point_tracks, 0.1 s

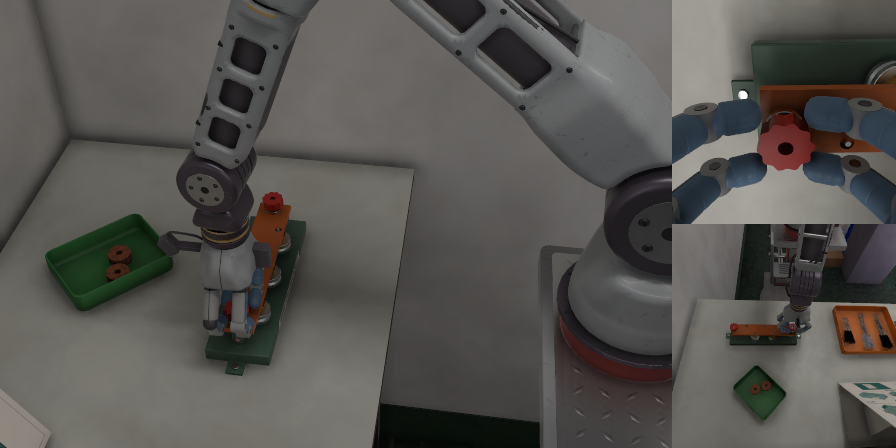R -131 124 1217, 3 74 67, 15 -66 73, 22, tips 18 -19 130, 18 19 131, -18 19 131, -18 -19 131. Base. Camera 972, -2 -74 -67
0: (227.9, 250.5, 1.137)
1: (233.6, 327.1, 1.202)
2: (240.7, 303.8, 1.233)
3: (0.018, -0.019, 0.130)
4: (0.018, 0.019, 0.131)
5: (-0.018, 0.019, 0.131)
6: (-0.018, -0.019, 0.131)
base: (0.000, 0.000, 0.000)

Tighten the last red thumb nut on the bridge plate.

0: (228.5, 250.2, 1.138)
1: (242.0, 326.0, 1.203)
2: (232.4, 304.9, 1.232)
6: (-0.018, -0.019, 0.130)
